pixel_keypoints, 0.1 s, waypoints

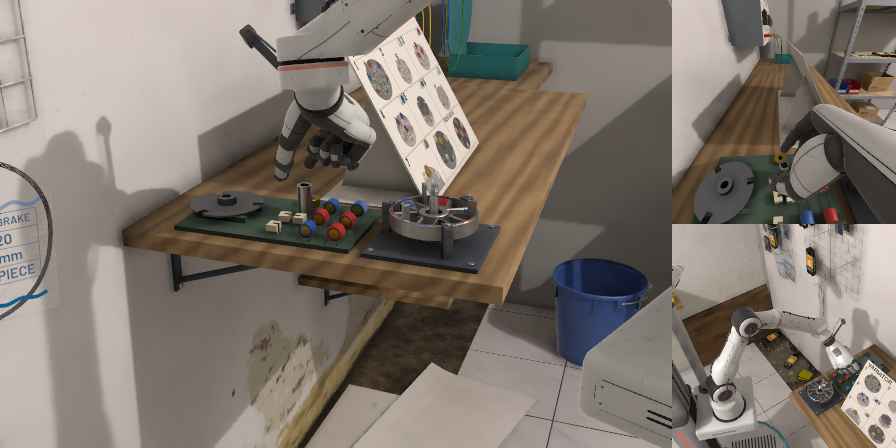R -58 -94 1255, -40 64 66, 64 -32 70, 25, tips 21 34 177, 21 99 178, 9 62 105, -14 57 93, -30 56 84. Base. Camera 473, -1 -93 -37

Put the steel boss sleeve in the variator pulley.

R494326498452416497473403500t500500500i500499500m500500499l500500499 B500500500
